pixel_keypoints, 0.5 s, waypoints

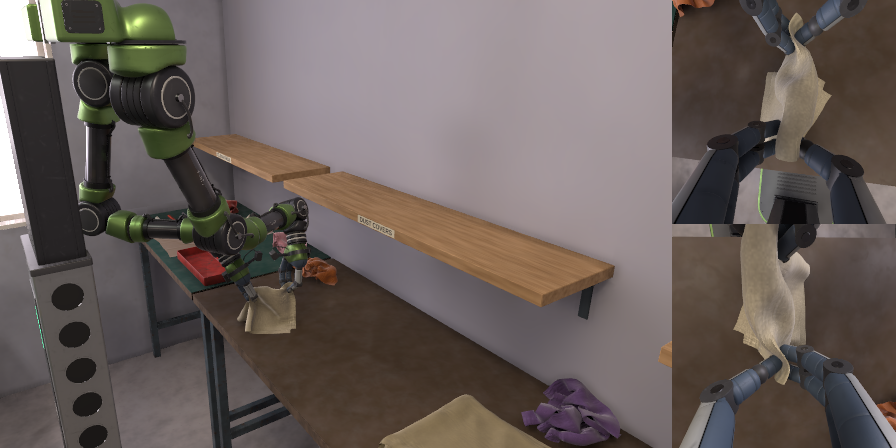R -146 193 1611, -24 89 38, -53 -45 72, 0, tips 0 -10 143, 12 3 145, -12 4 144. L -247 214 1550, 26 72 64, 53 44 -72, 0, tips 0 8 143, 12 -9 146, -12 -9 145. Base. Camera 1607, 0 -94 -33

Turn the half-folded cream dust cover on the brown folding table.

R465528476456565506456556504t500507497i500494497m500497499 L396534530416567537417559536t500493497i500508497m500505498 B500500500
